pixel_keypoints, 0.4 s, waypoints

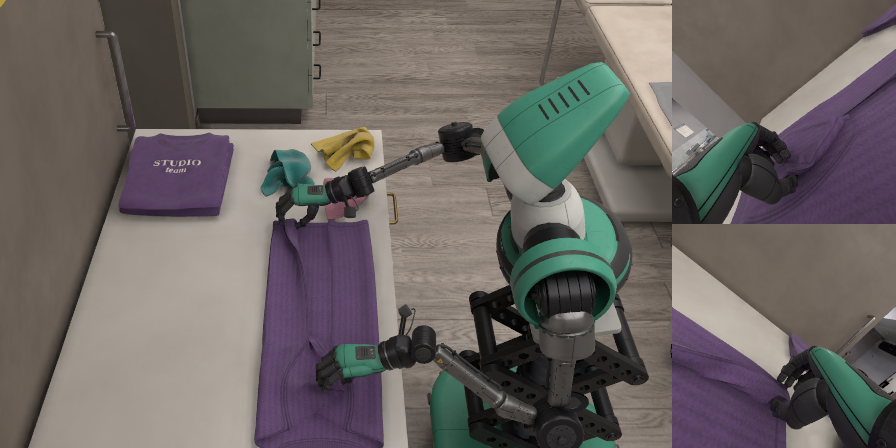R -120 -4 1962, -47 66 59, -88 -35 -31, 25, tips 15 26 124, 21 67 125, 4 67 125, -13 67 122, -27 69 109. L -6 325 1591, -44 67 60, 90 33 30, 26, tips 15 -26 124, 21 -67 125, 4 -67 126, -13 -67 122, -27 -69 110. Base. Camera 2139, 1 -74 -67

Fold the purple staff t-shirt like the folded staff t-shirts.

R455445497460499498445498505t500500500i500501500r500500500l500500500 L500675497505729498487728506t500500500i500499500m500500500r500500500l499501500
